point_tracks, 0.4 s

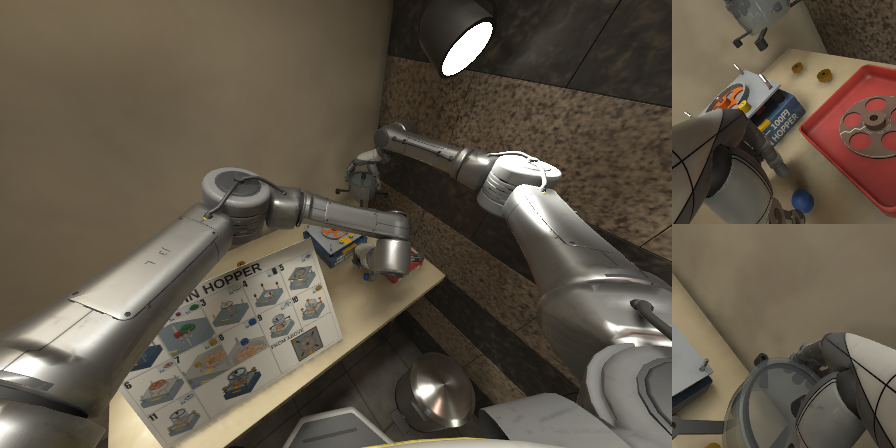R 100 -153 850, 0 72 70, -82 -39 41, 104, tips 9 -12 130, 26 114 132, 7 111 136, -11 112 131. L 100 149 714, 0 72 70, 36 65 -67, 22, tips 14 -24 134, 17 -77 135, 7 -47 80, -11 -44 71. Base. Head -10 44. Camera 646, 0 -72 -70
0: (364.2, 153.0, 0.766)
1: (376.0, 187.9, 0.825)
2: (347.5, 177.5, 0.875)
3: (0.009, -0.012, 0.130)
4: (0.026, 0.114, 0.132)
5: (0.007, 0.111, 0.136)
6: (-0.011, 0.112, 0.131)
10: (370.5, 245.2, 0.630)
11: (369.4, 274.9, 0.700)
12: (363.4, 264.6, 0.728)
13: (0.014, -0.024, 0.134)
14: (0.017, -0.077, 0.135)
15: (0.007, -0.047, 0.080)
16: (-0.011, -0.044, 0.071)
base: (0.000, 0.000, 0.000)
head: (-0.168, 0.768)

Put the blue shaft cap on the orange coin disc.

0: (364.2, 152.8, 0.766)
1: (374.8, 187.4, 0.827)
2: (348.6, 177.7, 0.873)
3: (0.003, -0.002, 0.131)
4: (0.025, 0.103, 0.136)
5: (0.007, 0.100, 0.137)
6: (-0.011, 0.112, 0.132)
10: (369.5, 250.1, 0.646)
11: (368.1, 277.8, 0.718)
12: (363.1, 269.2, 0.741)
13: (0.014, -0.026, 0.134)
14: (0.016, -0.076, 0.135)
15: (0.006, -0.047, 0.081)
head: (-0.169, 0.770)
